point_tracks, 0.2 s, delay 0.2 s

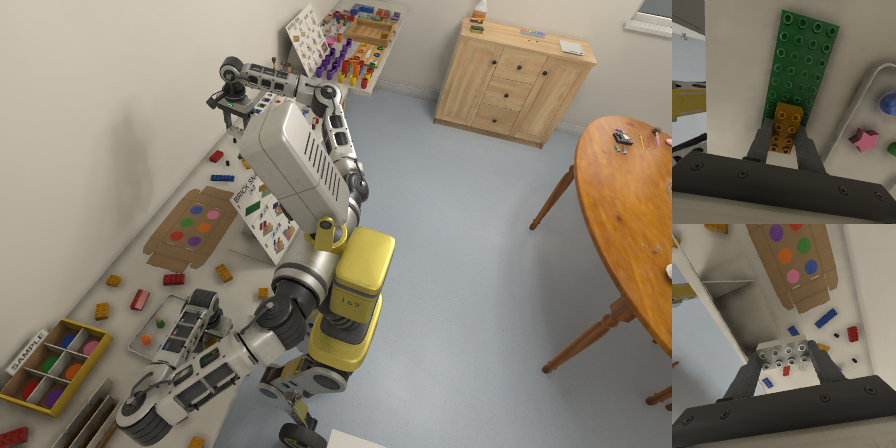R -327 -314 1280, -10 67 74, -88 -40 24, 62. L -354 337 1115, -10 67 73, -95 -27 12, 30. Base. Camera 1892, 10 -67 -74
0: (233.8, 96.5, 1.192)
1: (247.4, 133.4, 1.270)
2: (227.1, 125.0, 1.290)
10: (207.7, 318.6, 1.027)
11: (205.6, 336.1, 1.118)
12: (221.5, 341.5, 1.112)
base: (0.000, 0.000, 0.000)

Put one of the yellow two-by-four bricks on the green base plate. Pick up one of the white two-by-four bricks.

0: (233.7, 96.5, 1.192)
1: (246.1, 132.9, 1.272)
2: (228.2, 125.5, 1.289)
10: (207.8, 322.3, 1.037)
11: (210.8, 341.0, 1.126)
12: (217.0, 343.1, 1.123)
